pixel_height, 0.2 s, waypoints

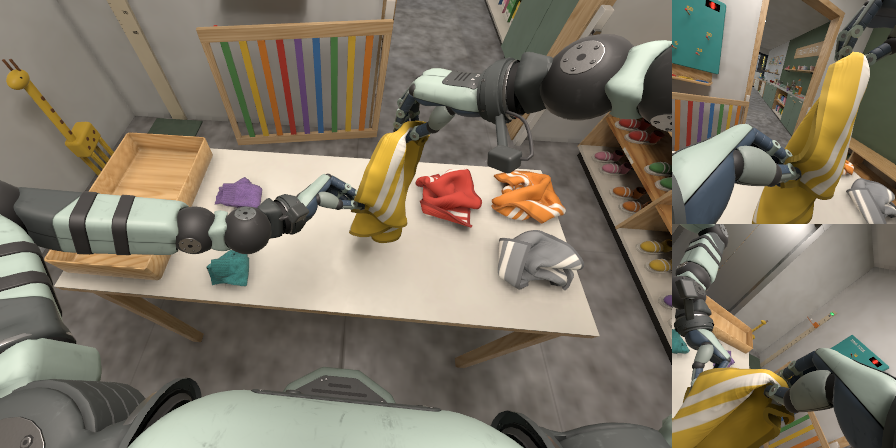R 103 296 342, -27 94 21, -74 -34 58, 0, tips 20 34 104, 19 50 107, 3 44 105, -11 39 102. L 40 437 318, 92 39 -3, -6 7 -100, 0, tips 12 -32 106, 17 -45 106, 2 -41 107, -11 -38 102. Base. Head 5 58. Camera 686, 0 85 53, 100 0 0

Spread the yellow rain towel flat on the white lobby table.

R409129384500510500499t498529484i497479491m501492496r500501500 L338178284519514539500t504465482i499519492m502512493r500500500 B500501500
